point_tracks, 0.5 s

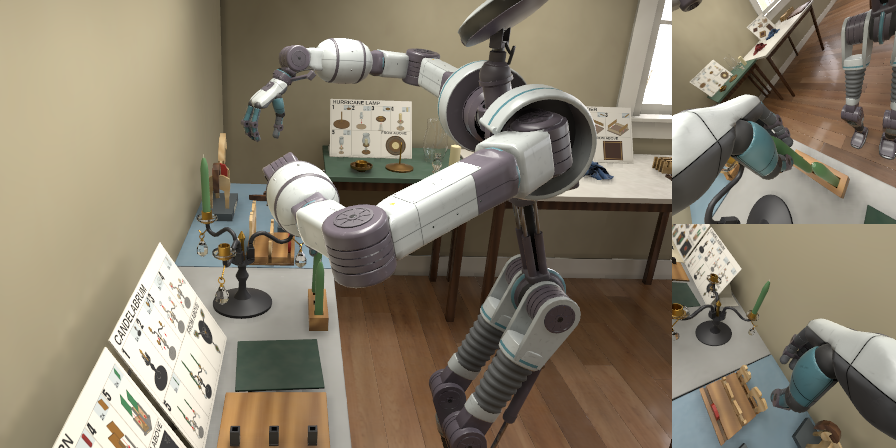R -219 -282 1957, -4 93 37, -81 19 -56, 50, tips 21 23 153, 30 93 154, 6 93 155. L -48 60 1631, -5 92 38, -55 30 -78, 11, tips 21 -41 153, 34 -74 155, 9 -72 154. Base. Camera 1653, 4 -93 -37
0: (264.7, 94.3, 1.912)
1: (274.6, 131.6, 1.976)
2: (255.2, 134.1, 1.937)
3: (0.021, 0.023, 0.153)
4: (0.030, 0.093, 0.154)
5: (0.006, 0.093, 0.155)
10: (318.2, 202.9, 1.584)
11: (313.0, 247.9, 1.618)
12: (319.8, 244.0, 1.643)
13: (0.021, -0.041, 0.153)
14: (0.034, -0.074, 0.155)
15: (0.009, -0.072, 0.154)
base: (0.000, 0.000, 0.000)

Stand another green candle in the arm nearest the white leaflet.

0: (264.7, 94.5, 1.912)
1: (274.7, 131.8, 1.976)
2: (255.2, 134.3, 1.937)
3: (0.022, 0.023, 0.153)
10: (293.1, 173.1, 1.498)
11: (286.8, 219.0, 1.544)
12: (287.9, 215.4, 1.562)
13: (0.023, -0.057, 0.148)
14: (0.032, -0.065, 0.152)
15: (0.008, -0.067, 0.152)
